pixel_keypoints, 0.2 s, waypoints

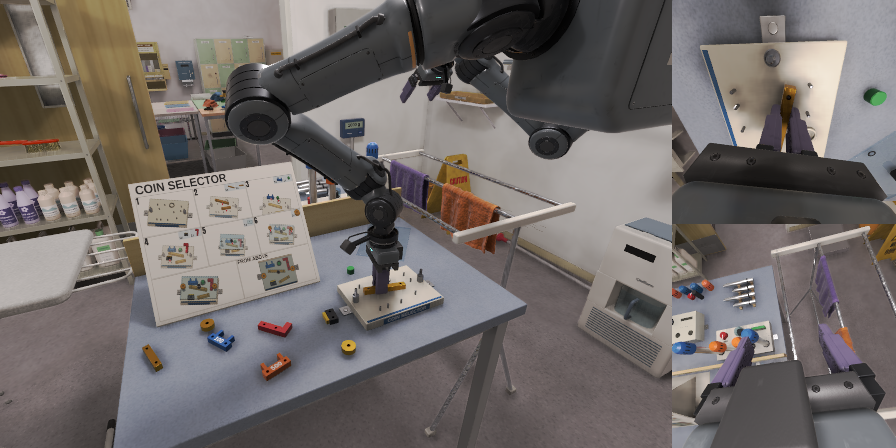R 261 -409 1096, -26 36 89, 92 -19 35, 94. L 108 152 837, 1 90 45, -21 -43 88, 13. Base. Camera 547, -2 -89 -45

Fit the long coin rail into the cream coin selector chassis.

R600264500565310500595307500 L545528501540584506546600495 B500500500
